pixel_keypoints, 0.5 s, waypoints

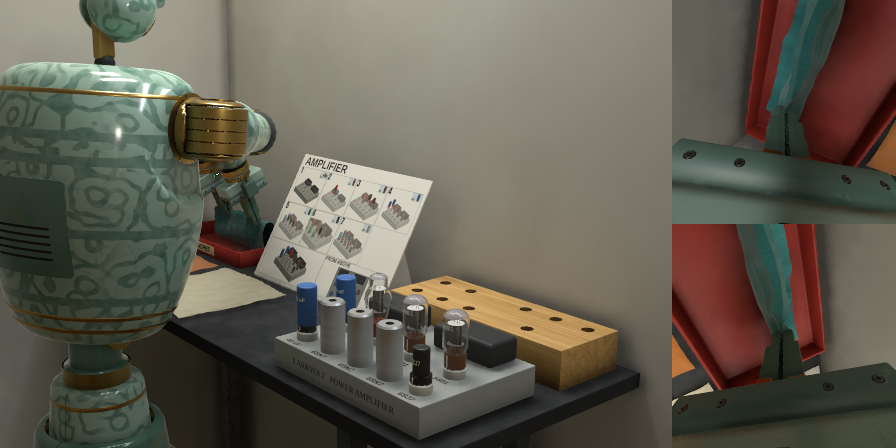R -197 -11 2290, 30 84 45, 72 -51 47, 2. L -280 -38 2406, 31 84 45, -72 51 -47, 2. Base. Camera 624, 0 -97 -24

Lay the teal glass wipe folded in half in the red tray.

R395445496404514494414506496 L367430497376497494386489496 B500500500
